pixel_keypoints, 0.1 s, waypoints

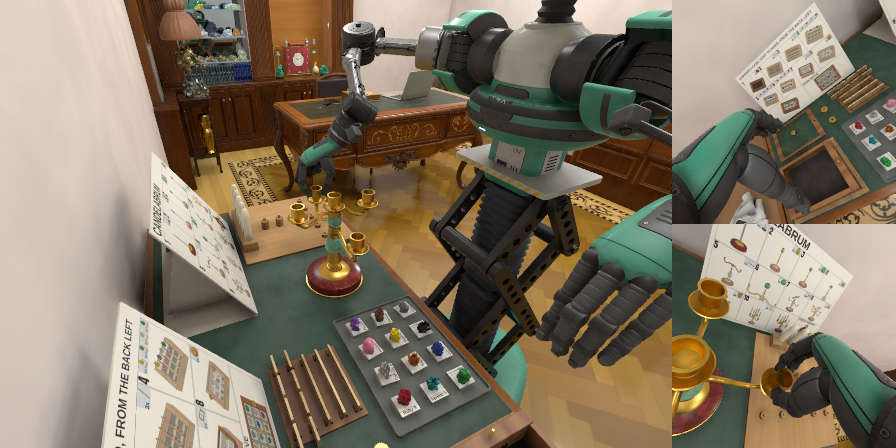R -49 -83 849, 1 85 53, -100 2 -1, 22, tips 15 29 124, 24 65 125, 6 66 125, -10 43 56, -22 42 51. L 262 94 346, 0 85 53, 91 -22 34, 96, tips 15 12 123, 21 -106 124, 4 -106 125, -13 -107 122, -28 -104 102. Base. Camera 579, 0 -85 -53

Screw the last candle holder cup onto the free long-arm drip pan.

R478380497484452488476447507t503510498i499494499m500494498r500500501l501499501 L811485497788610500714662499 B500500501
